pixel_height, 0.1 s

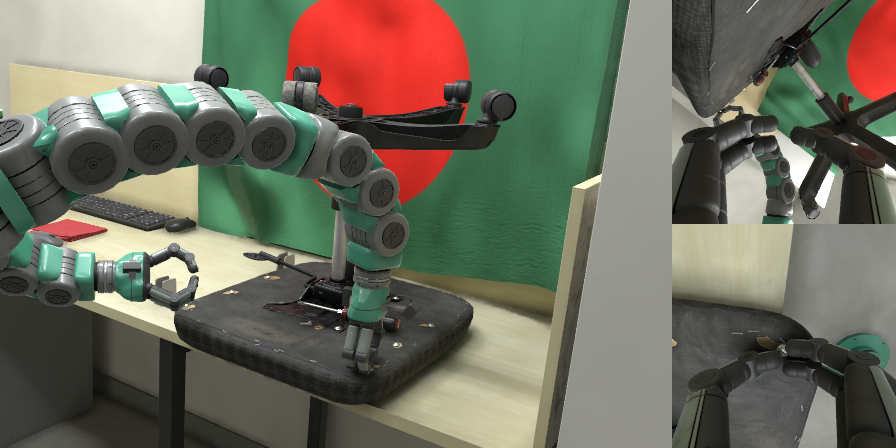R 85 524 1111, 0 100 0, -39 0 -92, 1, tips 0 -11 128, 12 9 130, -12 6 130. L -223 439 1271, 98 -1 22, -16 -70 70, 11, tips 0 15 130, 12 -13 131, -12 -14 131. Camera 591, 2 25 97, 100 -7 0

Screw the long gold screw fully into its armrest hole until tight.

R363367066500471500503t500498500i500501500m500501500 L197275152500500500499t500500500i500500500m500500500
